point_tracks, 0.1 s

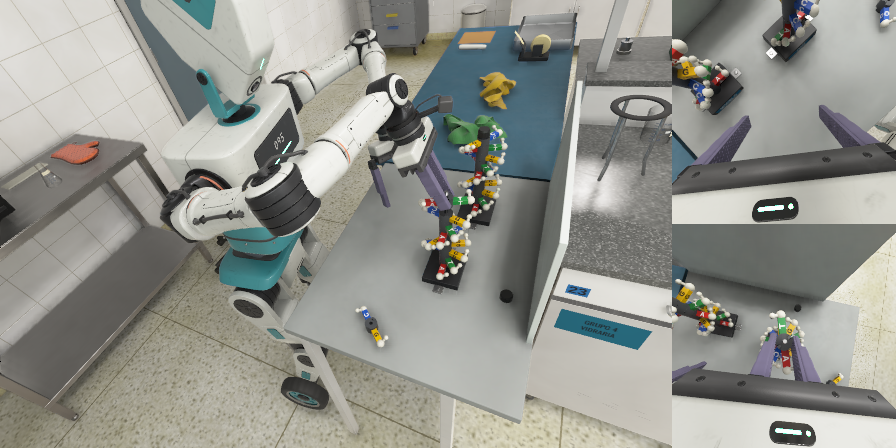R 235 -55 772, 55 70 46, -38 70 -61, 28. L 201 -91 1022, 33 85 41, -87 45 -22, 128. Base. Camera 780, -20 -71 -68
0: (419.6, 153.6, 0.717)
1: (446.4, 190.3, 0.786)
2: (442.1, 204.8, 0.757)
10: (394.5, 151.9, 0.972)
11: (383.9, 202.3, 1.005)
12: (426.6, 180.1, 1.038)
base: (0.000, 0.000, 0.000)

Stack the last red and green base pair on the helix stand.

0: (419.5, 160.7, 0.729)
1: (445.6, 197.5, 0.796)
2: (442.0, 209.5, 0.772)
